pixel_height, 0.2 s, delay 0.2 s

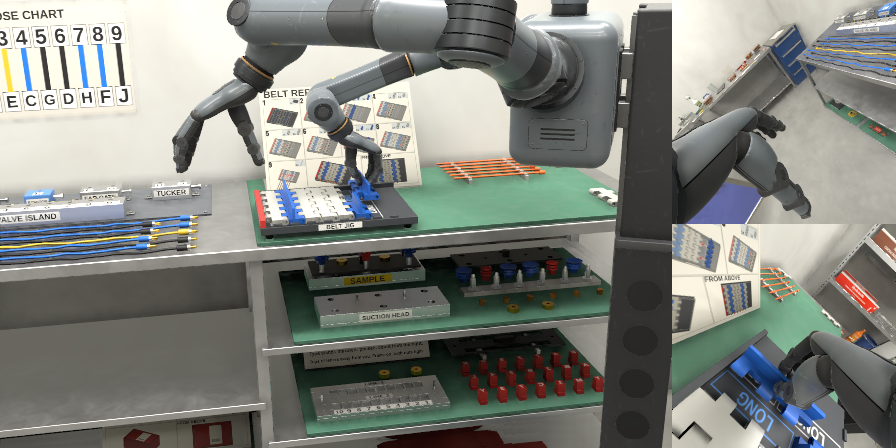R 50 513 1922, 0 100 2, 95 -1 32, 1, tips 17 38 123, 24 56 124, 6 54 124, -13 51 121. L -194 295 1262, 0 100 0, 100 0 4, 96, tips 17 13 122, 29 -106 123, 6 -107 125, -18 -107 121. Base. Camera 598, -1 31 95, 100 3 0

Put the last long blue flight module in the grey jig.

R360184072501500500499t502516494i499491496m500495498r500498499 L220159303 B500500500
